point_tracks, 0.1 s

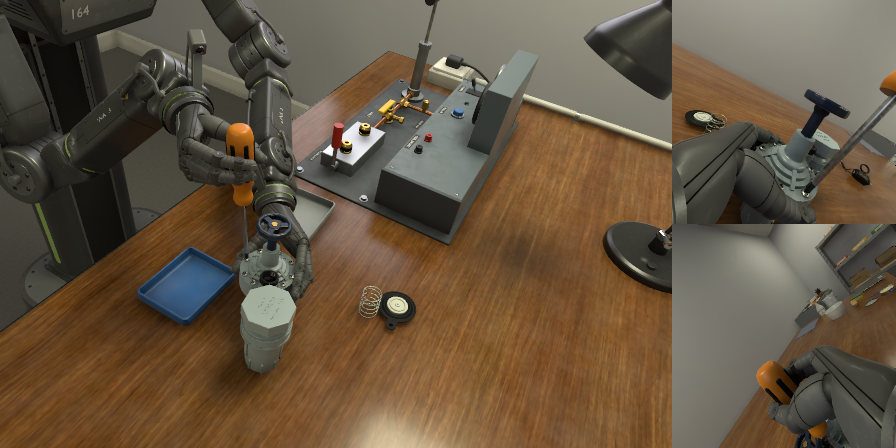R -93 -67 540, 91 40 -13, -36 58 -73, 12, tips 13 27 103, 20 52 104, 6 52 105, -8 37 48, -18 35 43. L -94 73 646, -43 77 -47, -90 -36 24, 71, tips 14 1 105, 18 -87 105, 3 -78 107, -11 -78 103, -23 -77 90. Camera 566, 12 -73 -67
0: (157.7, 122.0, 0.556)
1: (257.9, 155.2, 0.552)
2: (244.0, 169.4, 0.528)
3: (0.013, 0.027, 0.103)
4: (0.020, 0.052, 0.104)
5: (0.006, 0.052, 0.105)
6: (-0.008, 0.037, 0.048)
7: (-0.018, 0.035, 0.043)
10: (305.6, 209.1, 0.702)
11: (234.7, 264.8, 0.657)
12: (294.6, 291.4, 0.635)
13: (0.014, 0.001, 0.105)
14: (0.018, -0.087, 0.105)
15: (0.003, -0.078, 0.107)
16: (-0.011, -0.078, 0.103)
17: (-0.023, -0.077, 0.090)

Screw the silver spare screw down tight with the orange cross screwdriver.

0: (158.5, 121.9, 0.556)
1: (259.2, 154.0, 0.552)
2: (244.4, 169.1, 0.528)
3: (0.013, 0.026, 0.103)
4: (0.020, 0.053, 0.104)
5: (0.006, 0.054, 0.105)
6: (-0.008, 0.036, 0.047)
10: (305.7, 209.3, 0.703)
11: (239.5, 267.1, 0.656)
12: (289.7, 289.5, 0.638)
13: (0.015, -0.019, 0.105)
14: (0.017, -0.079, 0.107)
15: (0.003, -0.065, 0.105)
16: (-0.010, -0.078, 0.103)
